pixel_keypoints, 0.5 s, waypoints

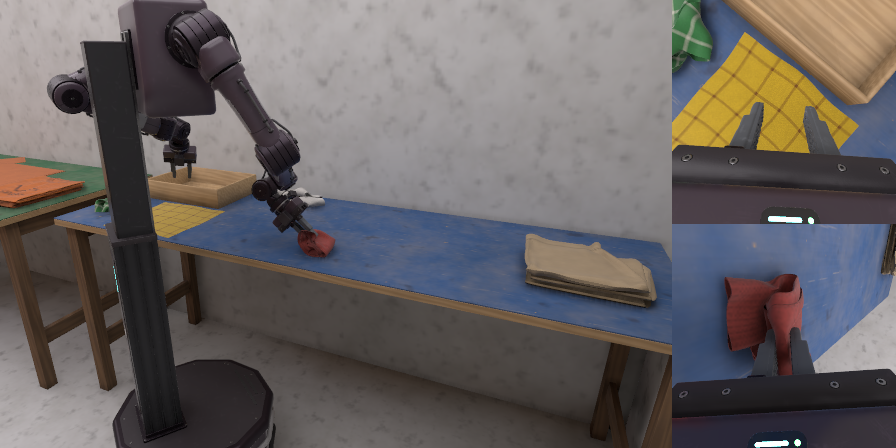R -76 39 1422, 71 71 -2, 62 -63 -47, 12. L -578 -187 1714, -17 68 72, 97 1 23, 43. Base. Camera 576, 0 -94 -35

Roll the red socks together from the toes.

R445482505471523501475516504 L344387500 B500500500
